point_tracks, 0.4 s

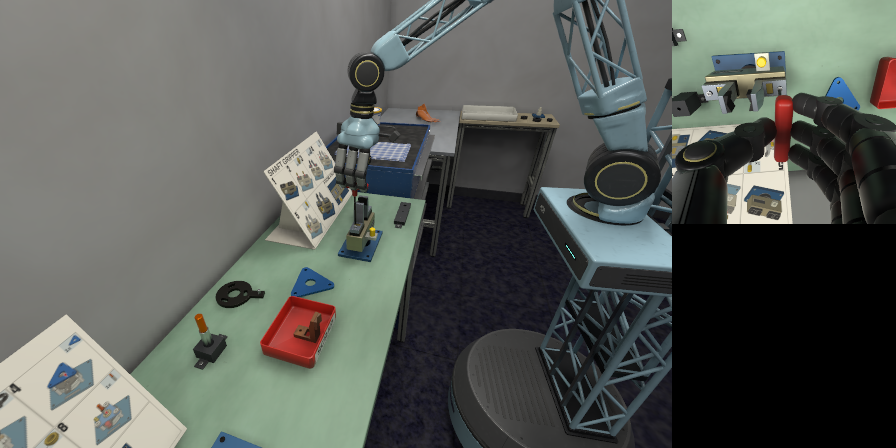R 57 -121 912, -4 86 51, -43 44 -79, 12, tips 0 -19 176, 30 16 178, 0 16 177, -30 16 178. Camera 1511, -4 -85 -53
0: (358.9, 137.0, 0.852)
1: (357.5, 177.8, 0.925)
2: (353.1, 181.7, 0.900)
3: (0.000, -0.019, 0.176)
4: (0.030, 0.016, 0.178)
5: (0.000, 0.016, 0.177)
6: (-0.030, 0.016, 0.178)

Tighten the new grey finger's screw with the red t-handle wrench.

0: (356.3, 135.8, 0.859)
1: (354.0, 178.0, 0.923)
2: (356.2, 180.3, 0.906)
3: (0.000, 0.003, 0.166)
4: (0.030, 0.002, 0.172)
5: (0.000, 0.007, 0.174)
6: (-0.030, 0.003, 0.172)
